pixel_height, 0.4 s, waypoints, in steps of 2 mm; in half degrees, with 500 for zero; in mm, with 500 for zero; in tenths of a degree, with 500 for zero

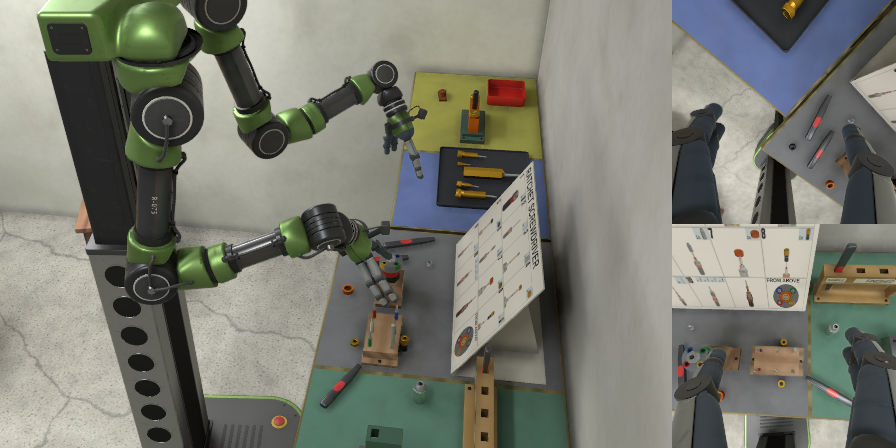R 91 1141 1255, 58 81 -5, -4 -4 -100, 126, tips 0 -75 146, 12 74 147, -12 74 147. L 163 1178 1754, 14 99 3, 46 -3 -89, 126, tips 0 75 145, 12 -74 147, -12 -74 147. Base. Camera 2223, -1 62 78, 100 2 0

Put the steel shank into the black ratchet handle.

R381274540504501507500t500500500i500500500m500500500 L403159522500500500500 B500500500
